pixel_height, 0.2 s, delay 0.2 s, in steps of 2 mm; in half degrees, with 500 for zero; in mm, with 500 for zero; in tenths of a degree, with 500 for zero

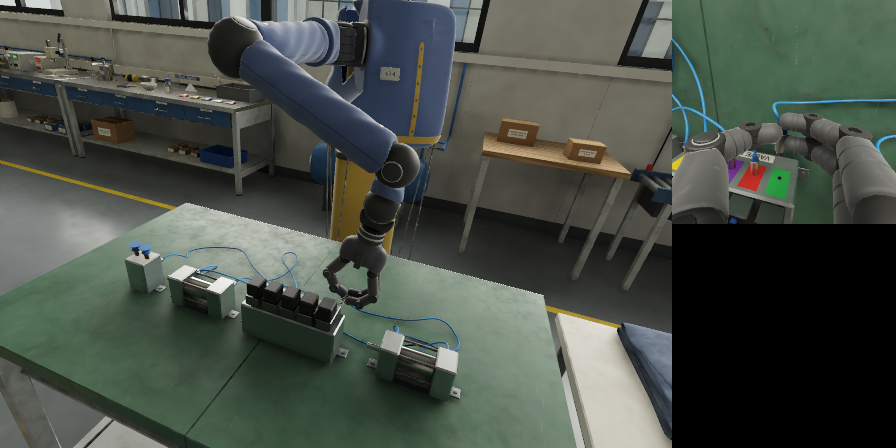R 70 567 710, -19 98 3, 92 19 -34, 0, tips 0 -13 159, 15 4 160, -15 10 161. Base. Camera 1473, 3 46 89, 100 -8 0

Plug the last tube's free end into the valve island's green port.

R345300451500503501500t500523483i500484488m500477486 B500500500
